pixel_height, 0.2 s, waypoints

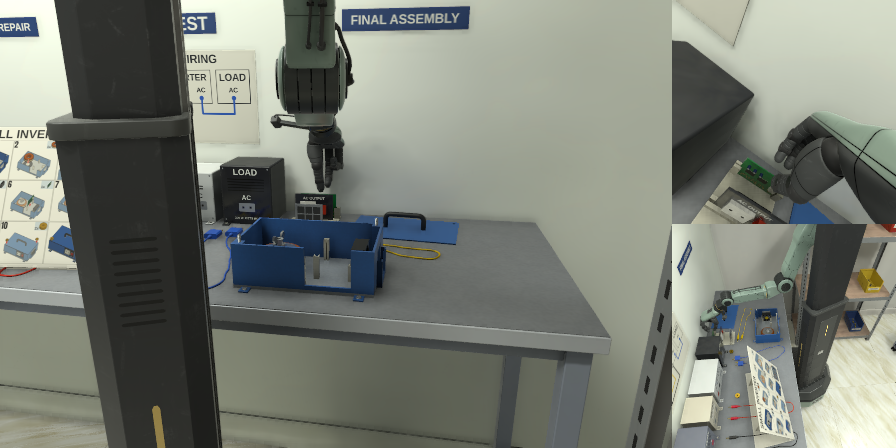R -37 284 1245, 1 100 7, 17 -7 98, 18, tips 19 37 149, 30 74 150, 8 75 150, -13 48 80. Base. Camera 381, 0 30 95, 100 0 0

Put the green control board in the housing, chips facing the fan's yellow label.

R321192069499500499501t500501500i500500500m500500499r500500500 B500500500
